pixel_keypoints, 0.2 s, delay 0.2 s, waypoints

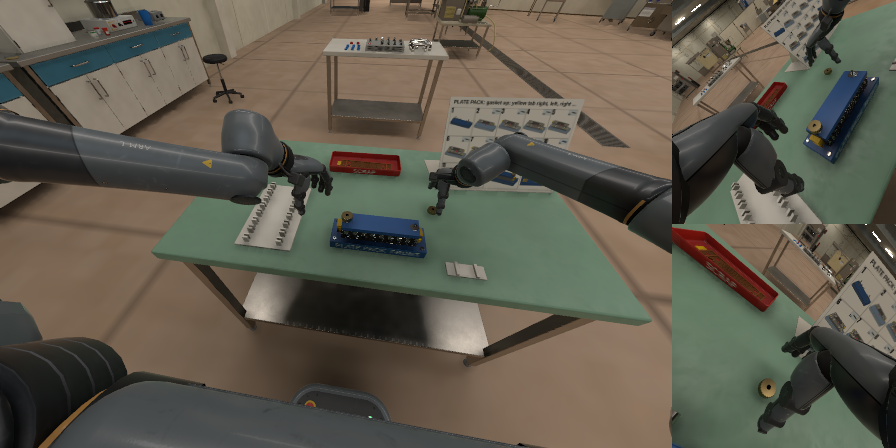R 317 -84 703, 1 64 77, 15 -76 63, 96, tips 17 -13 122, 29 102 125, 6 107 125, -18 107 121. L -54 -61 540, 4 66 75, -57 63 -52, 70, tips 16 -3 123, 27 -90 125, 6 -90 124, -16 -90 121. Base. Camera 541, 0 -66 -75

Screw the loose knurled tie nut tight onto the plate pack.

R612423529599482542596455509t500524502i498484500m500480500r502480500 L470395500466477504487447497t500500500i500500500m500500500r500500500 B500500499
